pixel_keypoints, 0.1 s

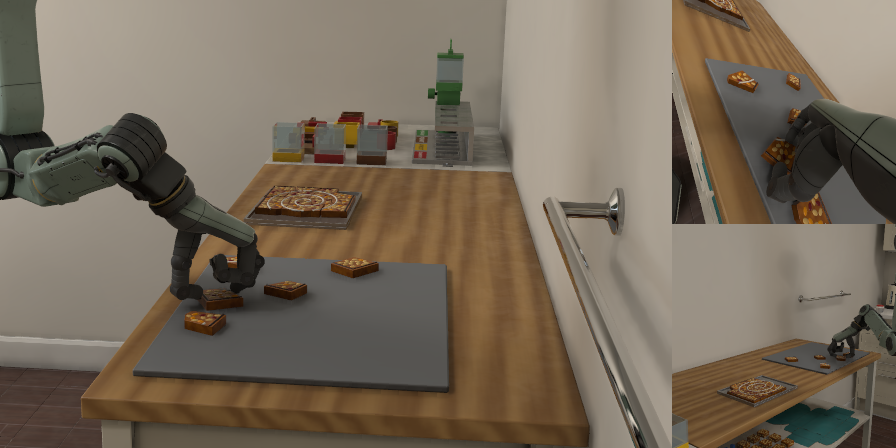R -168 104 1480, -1 96 26, 88 -11 47, 24, tips 22 26 129, 23 86 131, 8 52 85, -13 48 75. Base. Camera 513, 1 -96 -26

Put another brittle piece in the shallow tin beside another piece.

R381473500373598503392594498t500506498i501493498m500500496r500500497 B500500500
